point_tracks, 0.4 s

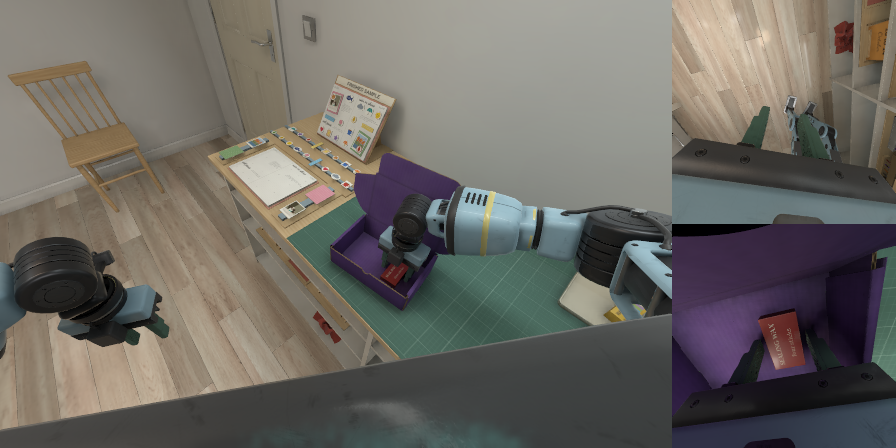R 161 122 710, -1 67 74, 76 48 -43, 59. L -342 200 484, 1 67 75, 97 -19 15, 40. Base. Camera 630, 0 -67 -74
0: (404.2, 240.8, 0.622)
1: (382.8, 260.8, 0.727)
2: (408.3, 277.2, 0.693)
10: (103.4, 304.2, 0.395)
11: (164.7, 329.0, 0.489)
12: (129.2, 337.2, 0.480)
base: (0.000, 0.000, 0.000)

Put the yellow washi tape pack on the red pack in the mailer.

0: (411.1, 220.6, 0.569)
1: (387.0, 245.3, 0.675)
2: (414.8, 262.3, 0.641)
